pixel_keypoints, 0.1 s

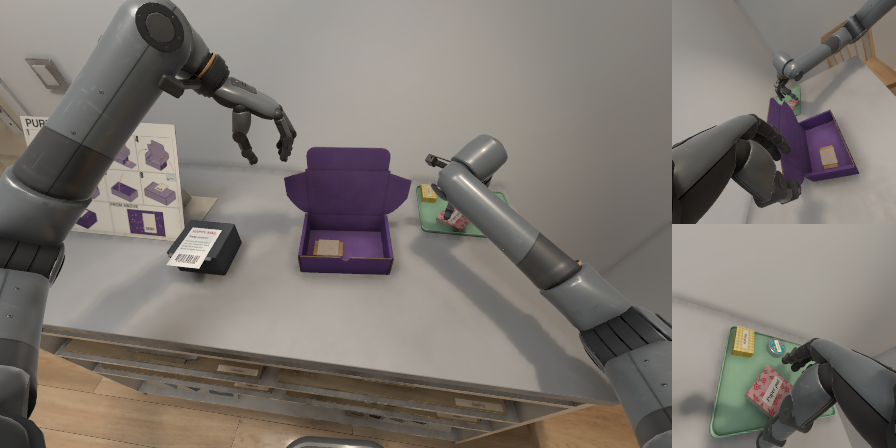R 324 -54 692, -2 70 72, 64 -55 54, 96, tips 17 -10 123, 29 104 124, 6 104 125, -18 104 121. L -130 -134 492, 0 70 71, -95 23 -22, 40, tips 17 -18 124, 26 -74 125, 6 -75 125, -15 -75 121. Base. Camera 1386, 0 -70 -71

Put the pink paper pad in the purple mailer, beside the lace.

R638405531612477531631448522t500500500i500500501m500500500r500500500 L417293501417398502445391499t500500500i500500500m500500500r500500500 B500500500
